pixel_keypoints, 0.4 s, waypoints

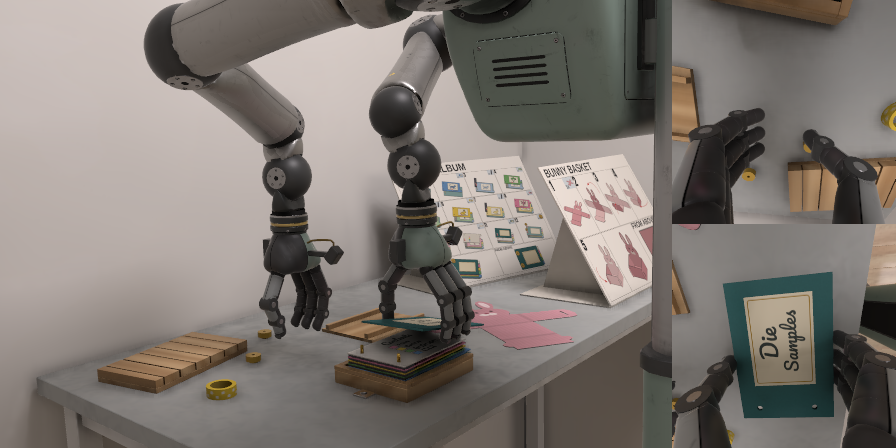R 127 144 1094, 6 98 16, 73 6 -68, 105, tips 0 -63 145, 23 60 147, 0 59 146, -23 57 147. L -68 157 1174, 3 99 14, -62 13 -77, 43, tips 0 31 145, 23 -30 146, 0 -30 147, -23 -30 147. Base. Camera 376, -4 -99 -14

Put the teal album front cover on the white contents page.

R578526496555634496614652504t500509502i500494501m500496501r500497500 L444536498430653498462640498t500500500i500500500m500499499r500500500 B500500500
